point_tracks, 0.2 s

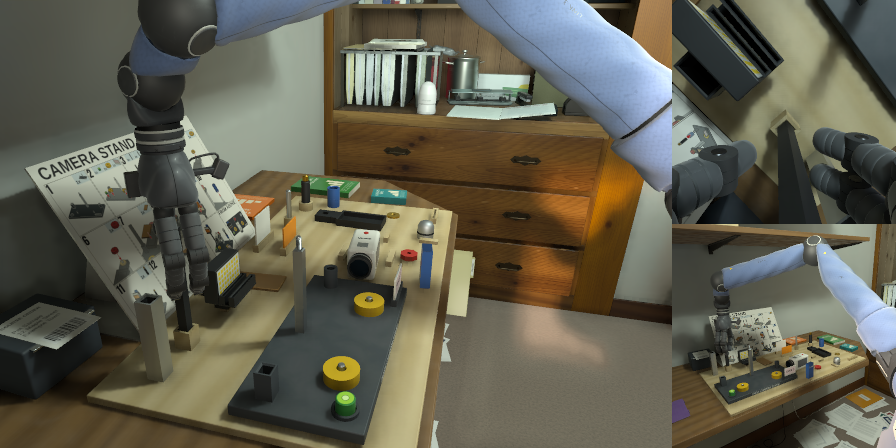R -221 71 689, 1 94 35, 50 30 -81, 42, tips 0 -33 177, 15 31 178, -15 31 178. Base. Camera 461, 0 -92 -39
0: (166.1, 191.6, 0.646)
1: (172.5, 265.2, 0.714)
2: (182.9, 282.2, 0.664)
3: (0.000, -0.033, 0.177)
4: (0.015, 0.031, 0.178)
5: (-0.015, 0.031, 0.178)
base: (0.000, 0.000, 0.000)

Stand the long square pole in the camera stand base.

0: (165.8, 191.6, 0.647)
1: (173.3, 266.6, 0.710)
2: (182.1, 280.8, 0.667)
3: (0.000, -0.028, 0.177)
4: (0.015, 0.025, 0.178)
5: (-0.015, 0.027, 0.178)
